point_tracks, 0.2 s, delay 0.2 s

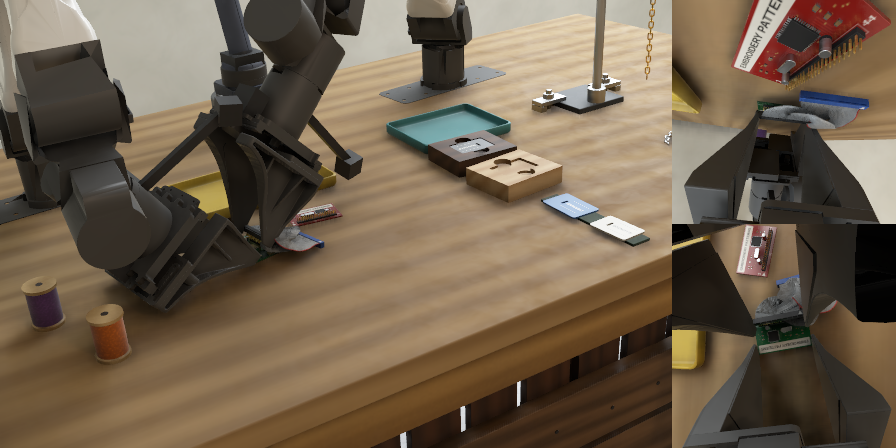R -101 21 864, 50 54 68, 65 29 -71, 54. L -80 5 878, -47 88 -10, 64 26 -72, 47. Camera 1265, -8 -89 -44
0: (154.9, 174.5, 0.783)
1: (212.1, 233.2, 0.890)
2: (254.3, 256.2, 0.838)
10: (312.0, 124.1, 0.890)
11: (275.5, 236.6, 0.854)
12: (236.8, 219.0, 0.902)

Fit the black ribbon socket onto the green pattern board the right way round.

0: (155.2, 174.4, 0.783)
1: (213.3, 233.6, 0.889)
2: (253.5, 255.6, 0.840)
10: (312.3, 122.4, 0.890)
11: (275.3, 234.6, 0.854)
12: (238.3, 218.3, 0.900)
